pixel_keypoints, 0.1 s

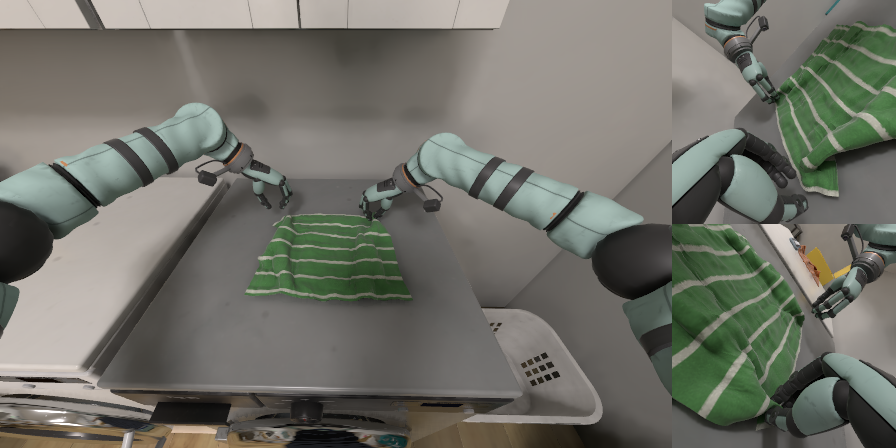R 93 -20 557, 0 61 79, -98 -14 11, 0, tips 13 34 104, 18 47 106, 3 48 105. L -146 -47 537, -2 71 71, -98 12 -15, 18, tips 13 -24 104, 18 -54 105, 3 -55 106. Base. Head 0 24. Camera 467, 0 -75 -67

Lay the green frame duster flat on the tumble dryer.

R544431500539487501534486499t501507498i499494498m500497499 L433406507428477489447474502t500500500i500500500m500500500 B500500500 E501500
